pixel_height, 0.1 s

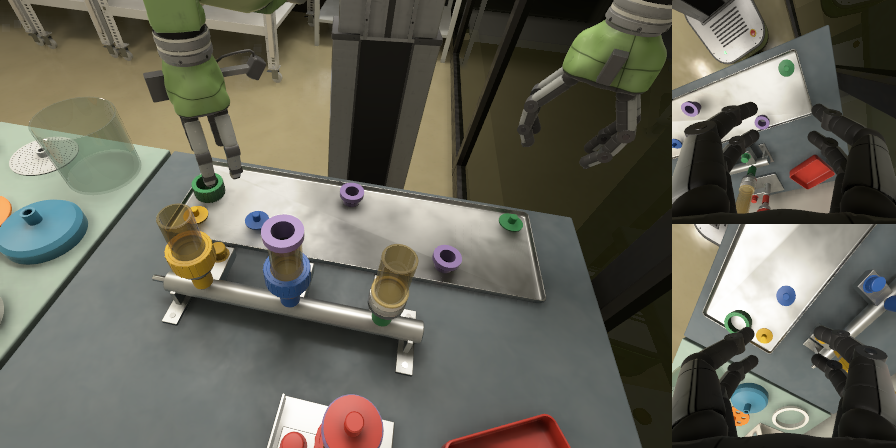R -165 348 421, 0 100 0, 45 0 -89, 66, tips 19 -40 147, 18 41 146, -18 42 146, -18 -40 146. L 323 290 409, 0 100 0, 84 0 -54, 60, tips 18 38 146, 18 -37 146, -18 -38 147, -18 38 147. Base. Camera 518, 3 76 65, 100 -4 0

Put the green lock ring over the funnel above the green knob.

R204153137501532500501t500500500i500500500m500500500 L561140229500500500501t501501500i500500500m500500500r500501500 B500500500
